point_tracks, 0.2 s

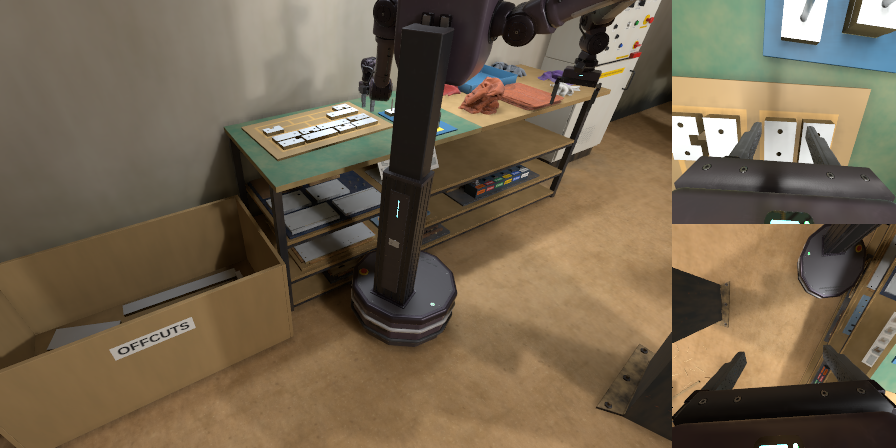R 847 -434 1383, 0 79 61, -82 -35 45, 110. L 165 -605 1979, 1 80 60, 53 50 -68, 63. Base. Camera 1635, 0 -79 -61
0: (582.4, 68.5, 1.310)
1: (589.5, 106.8, 1.354)
2: (550.0, 99.4, 1.413)
10: (367.7, 82.4, 1.907)
11: (371.5, 108.5, 1.950)
12: (362.2, 103.7, 2.007)
base: (0.000, 0.000, 0.000)

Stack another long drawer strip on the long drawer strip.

0: (582.3, 68.5, 1.310)
1: (589.5, 106.7, 1.353)
2: (550.0, 99.4, 1.413)
10: (357.6, 83.1, 1.919)
11: (361.5, 109.0, 1.964)
12: (352.4, 104.1, 2.019)
